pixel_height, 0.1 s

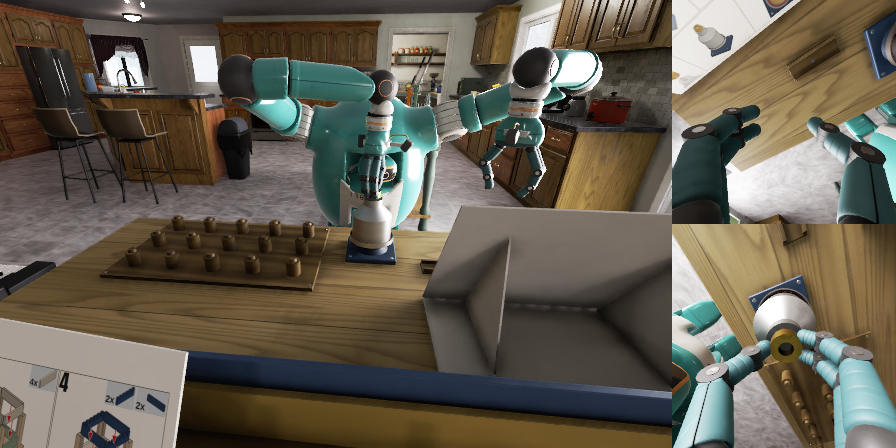R 96 256 759, -1 100 0, -40 -1 -91, 26, tips 0 -21 145, 12 22 146, -12 21 146. L 378 219 677, 0 100 0, -76 0 65, 52, tips 0 35 146, 12 -34 147, -12 -34 147. Base. Camera 423, 0 42 91, 100 0 0

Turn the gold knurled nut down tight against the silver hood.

R374188168499555499485t500514495i500488496m500489496 L505185205500500500501t500500500i500500500m500500500 B500500500
